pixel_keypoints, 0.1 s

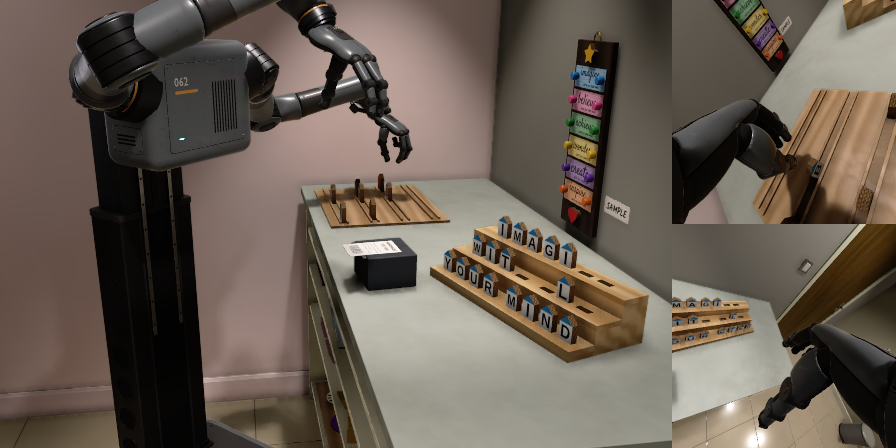R 29 -204 1164, 1 95 30, 81 17 -56, 96, tips 17 -13 122, 29 106 123, 6 107 125, -18 107 121. L 174 -201 2058, 0 96 29, -91 -12 40, 21, tips 17 -28 124, 25 -66 124, 6 -65 124, -13 -40 66. Base. Camera 1400, -1 -95 -30

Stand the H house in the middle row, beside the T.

R516213500t500500500 L551346527546403525555403530t500499500i500500500r500500500
